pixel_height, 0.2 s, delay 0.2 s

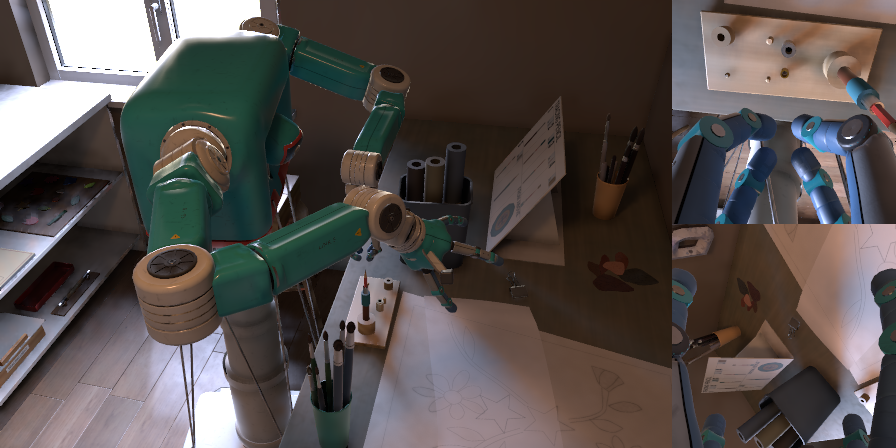R 170 660 795, 64 70 31, -74 46 49, 126, tips 0 -73 123, 72 0 123, 0 73 123, -72 0 123. L 30 859 1081, 1 100 1, 60 0 -80, 19, tips 0 16 123, 16 0 123, 0 -16 123, -16 0 123. Base. Camera 1031, -2 59 81, 100 4 0

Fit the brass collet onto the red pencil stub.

R455262371t500500500i500500500m500501500r500500500 L364269121500500500501t500500500i500500500m500500500r500500500 B500500500
